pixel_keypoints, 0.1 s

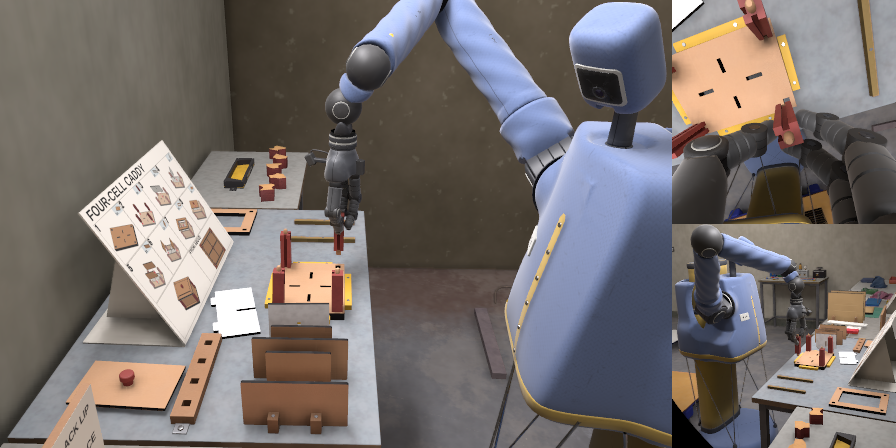R 12 -4 1276, -1 91 42, 38 -38 84, 7, tips 0 -16 176, 15 21 179, -15 6 174. Base. Camera 671, 1 -91 -42

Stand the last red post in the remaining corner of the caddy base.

R505430505503506507506501503t500509497i500482493m500499500 B500500500
